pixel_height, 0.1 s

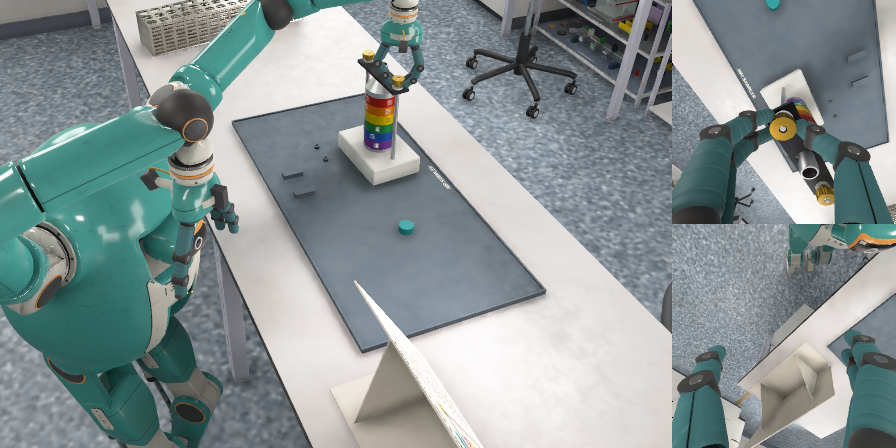R -184 741 793, 0 100 0, 33 0 94, 126, tips 0 -75 146, 12 74 147, -12 74 147. L 149 832 1469, 0 100 1, -100 0 7, 21, tips 0 20 145, 12 -18 146, -12 -18 146. Base. Camera 1108, 1 65 76, 100 -1 0

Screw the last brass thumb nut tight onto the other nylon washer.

R204253367 L397078278500478500504t500502500i500497500m500497500 B500500500
